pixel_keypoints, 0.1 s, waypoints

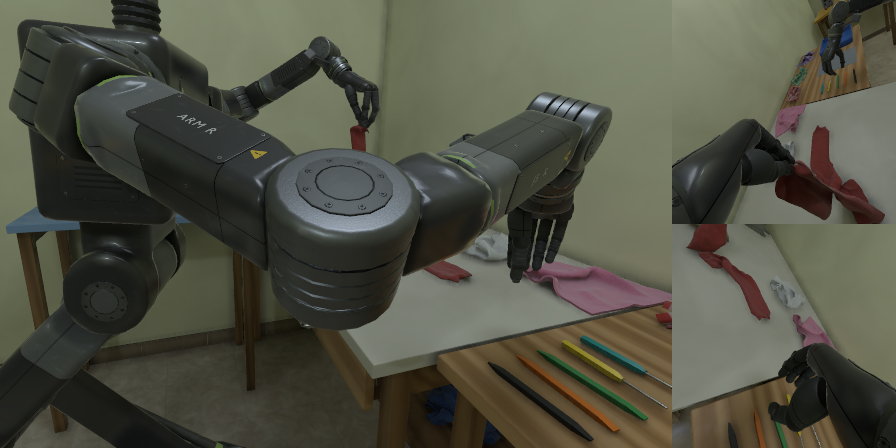R 265 62 557, -4 96 26, 42 -22 88, 37, tips 15 21 124, 21 73 125, 4 73 125, -12 73 122, -28 75 109. L 69 -262 977, 11 98 17, -83 0 56, 0, tips 13 -44 125, 22 -51 126, 1 -50 127, -12 -46 122, -28 -49 109. Base. Camera 1139, 4 -96 -26

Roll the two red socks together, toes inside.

R692441500678571504678554497t500500500i500500500m500499500r500499500l500500500 L532296501533369501540367502t506464483i497522489m503512494r500500500l500499500 B501500500
